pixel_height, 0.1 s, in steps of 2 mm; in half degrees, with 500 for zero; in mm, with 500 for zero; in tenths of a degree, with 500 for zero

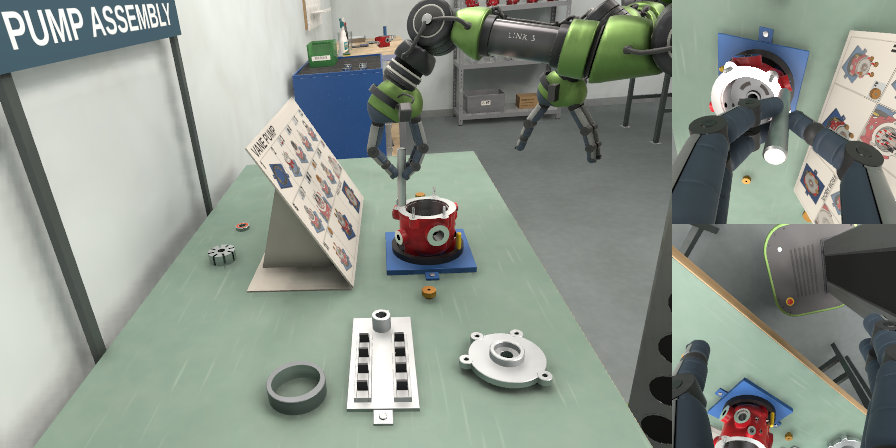R 416 317 978, 0 100 0, 71 0 -71, 126, tips 0 -75 146, 12 74 147, -12 74 147. L 87 285 833, 3 100 -2, -100 3 -1, 3, tips 0 11 144, 12 -9 146, -12 -9 146. Base. Camera 1319, -4 41 91, 100 9 0

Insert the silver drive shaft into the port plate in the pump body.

R555147501t500501500i500500500m500500500 L421166514502534498497t500492496i500507497m500507497 B500500500
